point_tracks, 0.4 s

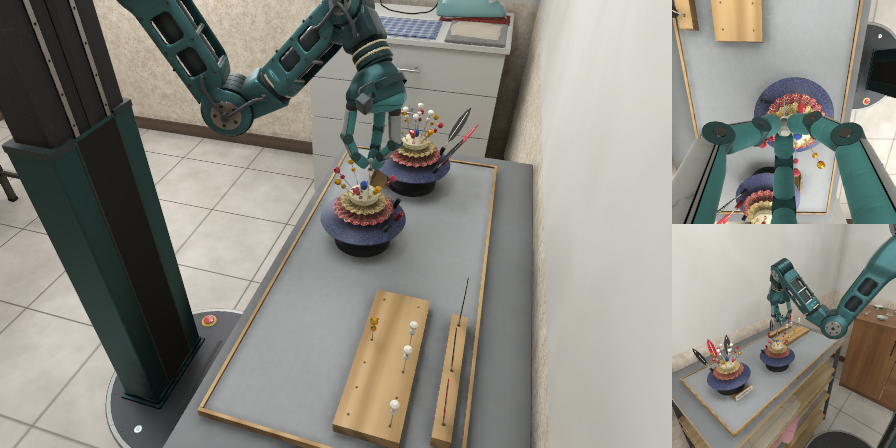R 60 -110 835, -4 86 50, -69 -39 61, 7, tips 0 -12 152, 11 6 152, -9 5 152. Base. Camera 675, -1 -78 -63
0: (376.3, 87.3, 0.775)
1: (376.2, 160.7, 0.827)
2: (364.6, 155.8, 0.843)
3: (0.000, -0.012, 0.152)
4: (0.011, 0.006, 0.152)
5: (-0.009, 0.005, 0.152)
base: (0.000, 0.000, 0.000)

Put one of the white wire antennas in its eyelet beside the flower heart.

0: (373.9, 59.4, 0.841)
1: (373.5, 129.7, 0.886)
2: (364.2, 127.7, 0.897)
3: (0.000, -0.002, 0.146)
4: (-0.003, -0.001, 0.144)
5: (0.004, -0.002, 0.144)
